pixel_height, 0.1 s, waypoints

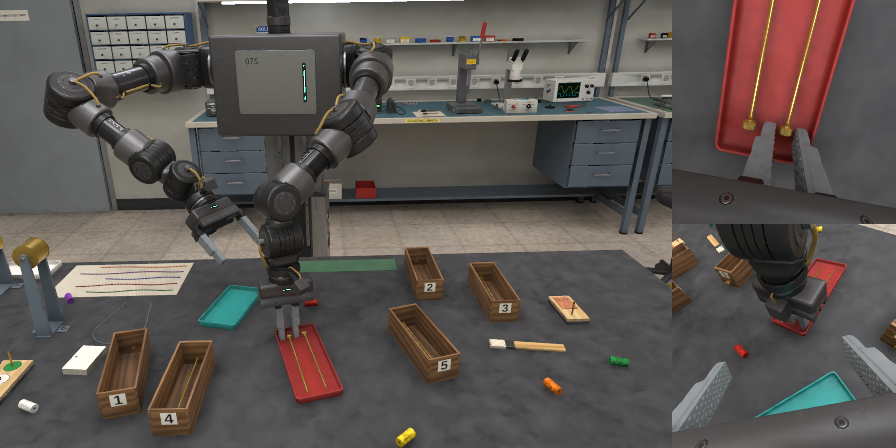R -221 466 1024, 65 63 -43, -55 0 -84, 110. L -111 617 921, 3 99 -11, -96 0 -28, 19. Base. Camera 635, -1 37 93, 100 2 0

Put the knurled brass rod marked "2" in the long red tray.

R239247168500500500500 L286306078499500500500 B500500499
